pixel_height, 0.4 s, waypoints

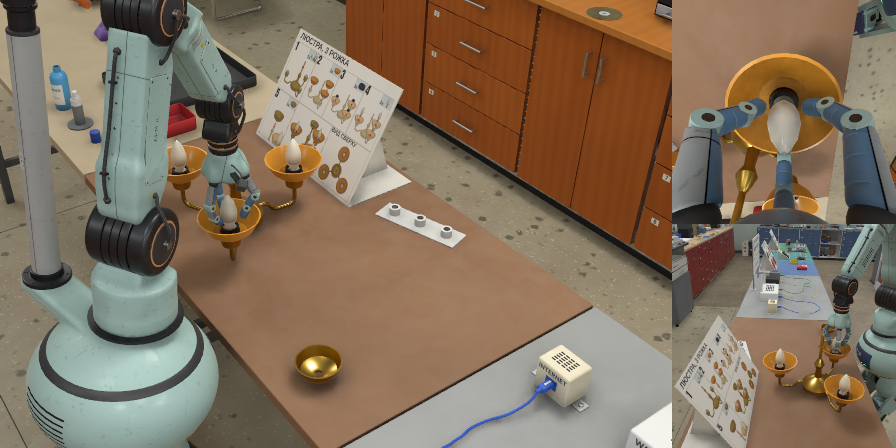R -220 1012 1454, -1 100 0, -100 -1 4, 44, tips 0 -30 147, 26 15 147, -26 15 146. Base. Camera 1150, 0 58 81, 100 0 0

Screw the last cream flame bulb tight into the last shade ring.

R228210138500513500472t500507500i492495499m513493500
